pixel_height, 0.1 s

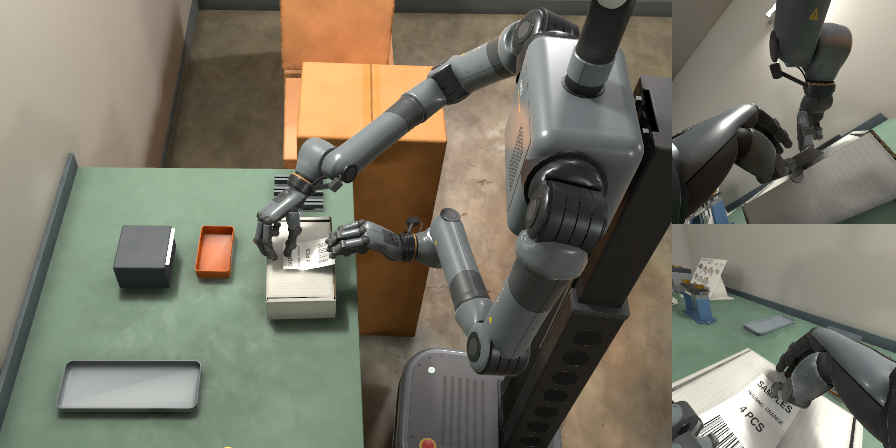R -85 1246 965, 3 84 -54, -90 -21 -38, 16, tips 18 31 123, 25 63 125, 6 63 125, -13 40 67. L 35 1233 970, -89 46 -8, 45 89 8, 16, tips 16 -31 124, 25 -63 125, 6 -63 125, -14 -63 121. Base. Camera 1332, 2 77 64, 100 -3 0

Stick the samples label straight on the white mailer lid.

R279252079501500499505t495497500i500500500m500504502r500500500 L334246099500500500500t500500500i500500500m500501500r500501500 B500500500
